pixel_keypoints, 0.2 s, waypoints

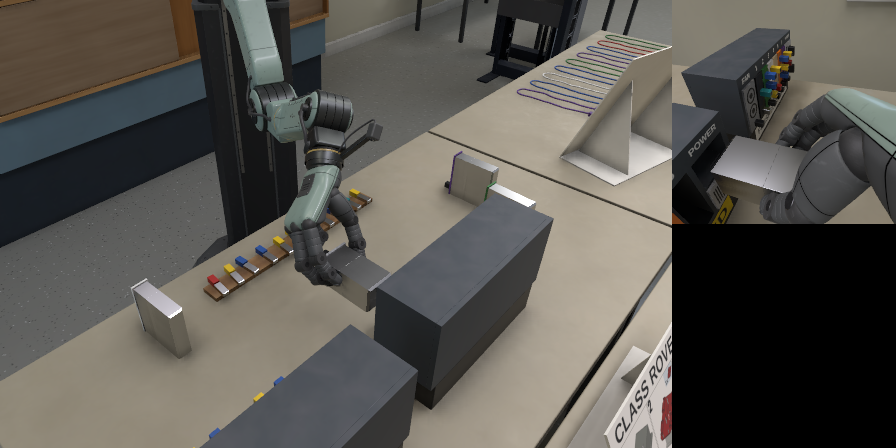R 13 68 892, 43 89 17, -68 44 -58, 47, tips 19 22 149, 30 88 150, 8 88 149, -14 51 68. Base. Camera 754, 0 -80 -60

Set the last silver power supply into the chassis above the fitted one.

R476460502519548496497571506t504541488i498479495m499480493r500499500 B500500500
